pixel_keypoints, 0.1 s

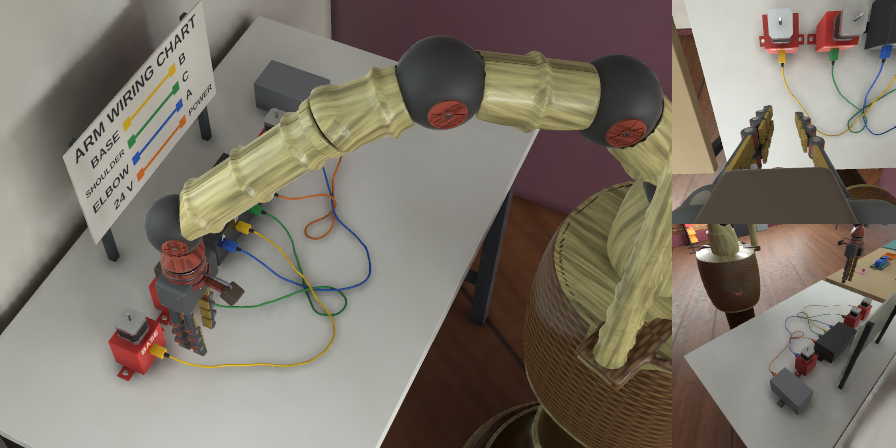R -214 168 1541, 1 60 80, 44 -72 53, 36. Base. Camera 2338, -1 -60 -80

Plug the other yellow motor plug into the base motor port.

done
